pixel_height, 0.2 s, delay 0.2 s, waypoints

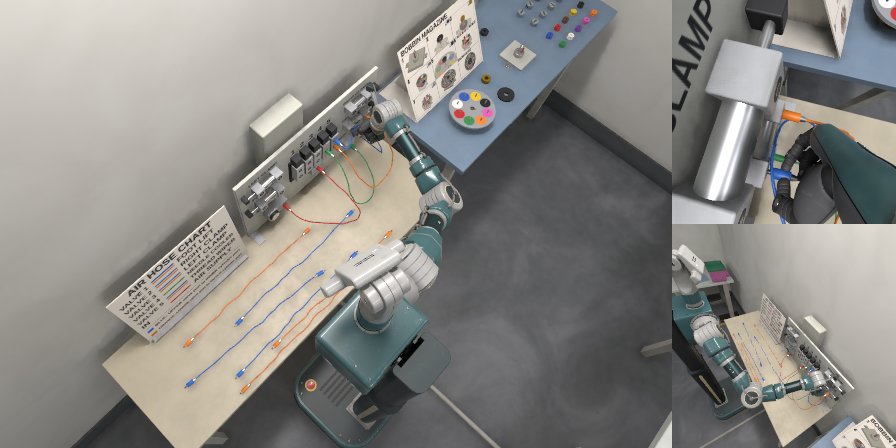R 132 1520 972, -70 71 -9, 59 65 49, 1, tips 16 35 106, 19 56 108, 7 45 63, -10 43 56, -22 42 51. Base. Camera 1702, 4 92 39, 100 -4 0

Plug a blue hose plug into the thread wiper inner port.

R353133182498504497499t504520488i504482487m500500500r500500500l500500500 B500500500
